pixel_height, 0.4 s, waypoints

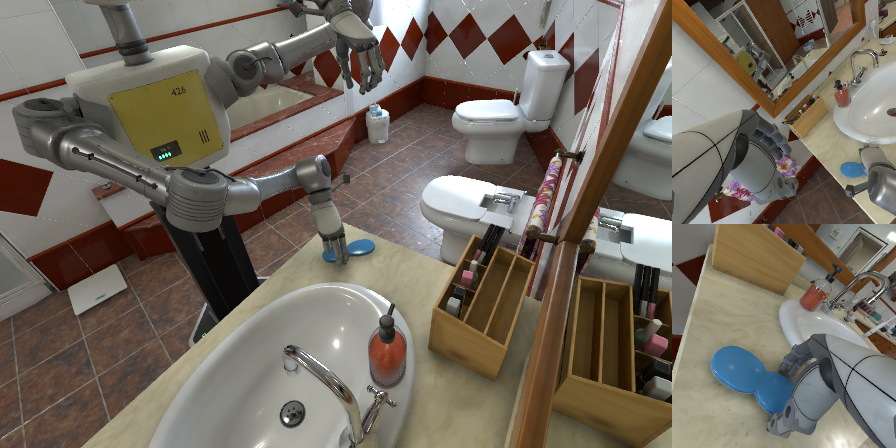R -67 667 686, 0 100 0, 24 0 -97, 67, tips 12 8 134, 26 91 136, 7 91 135, -11 44 71. L 22 261 821, 0 100 0, -66 0 75, 36, tips 14 -25 134, 25 -76 135, 6 -77 135, -11 -77 131. Camera 686, -7 64 77, 99 11 0

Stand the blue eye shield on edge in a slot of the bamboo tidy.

R337251013500499500487t501505500i500493500m500493500r500499501 L356084425500500500499t500500500i500500500m500500500r500500500
